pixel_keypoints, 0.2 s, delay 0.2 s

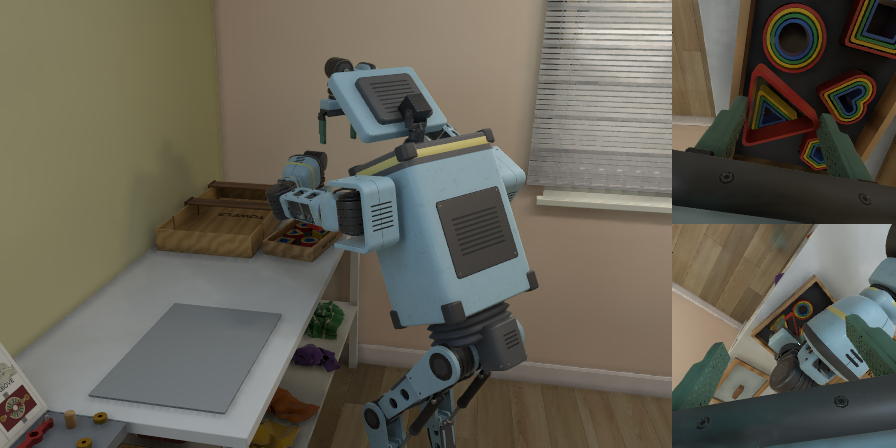R 8 -272 1981, -1 94 35, -79 21 -58, 110. L -72 -16 2207, 0 94 34, -93 -13 34, 65. Base. Camera 841, 1 -94 -35

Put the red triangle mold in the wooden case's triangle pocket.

R502312500 L482444514472491513492495515
